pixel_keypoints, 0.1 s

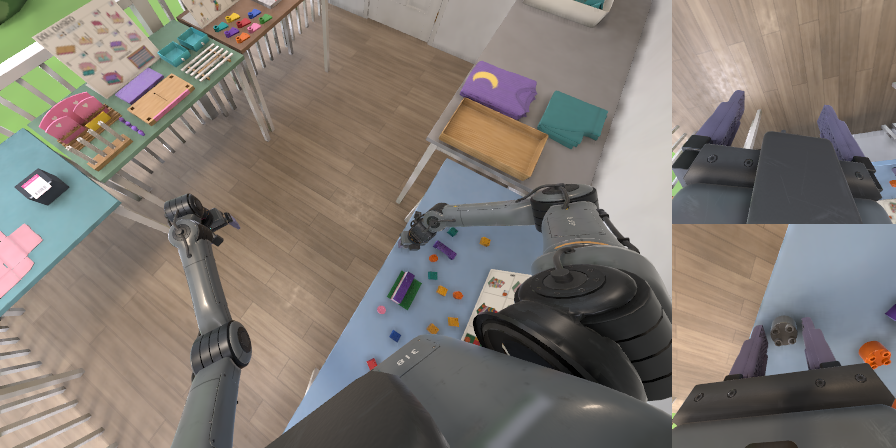R 304 88 971, 0 33 94, 100 -1 0, 44. L -397 30 784, 0 32 95, 85 -50 17, 94. Base. Camera 1731, 0 -32 -95

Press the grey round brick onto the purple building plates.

R578519504561529504576529504 L368494500 B500500500
